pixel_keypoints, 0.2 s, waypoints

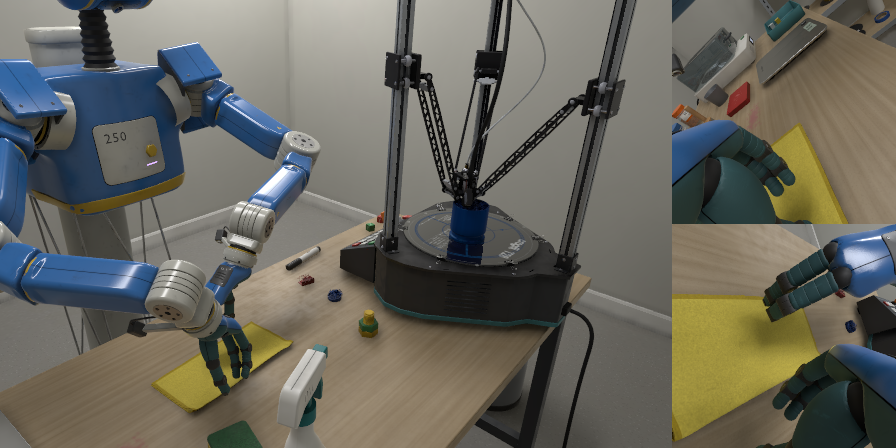R -179 265 858, 20 97 17, 26 -22 94, 36, tips 15 21 125, 21 72 125, 4 72 125. L -229 208 972, -2 91 41, 48 -35 80, 36, tips 15 -22 124, 21 -72 125, 4 -72 125. Base. Camera 644, 2 -91 -41

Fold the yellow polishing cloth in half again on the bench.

R388622515389726536406703524t500500500i500500500m500500500 L373583496389652498366675495t500500500i500500500m501500500 B500500500
